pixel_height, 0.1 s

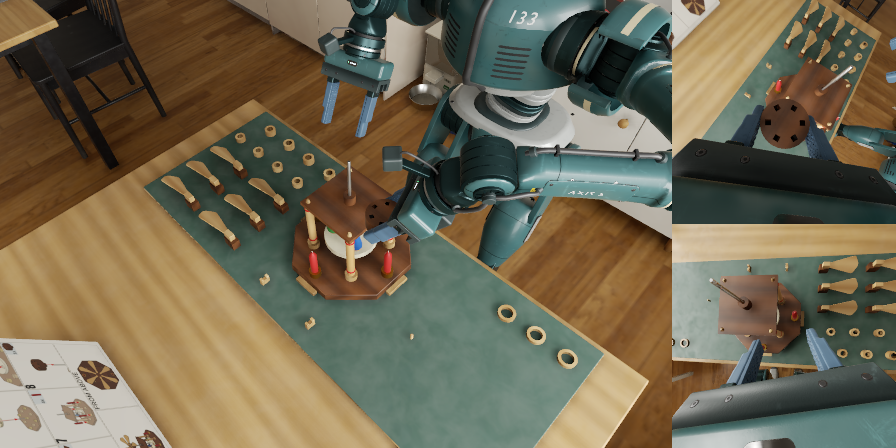R -12 594 681, -27 87 -41, -84 0 54, 61. L 42 589 457, -55 79 27, 44 0 90, 55. Base. Camera 833, -4 79 61, 100 5 0

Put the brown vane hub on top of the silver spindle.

R362111272485491508504 L369184285500500500490
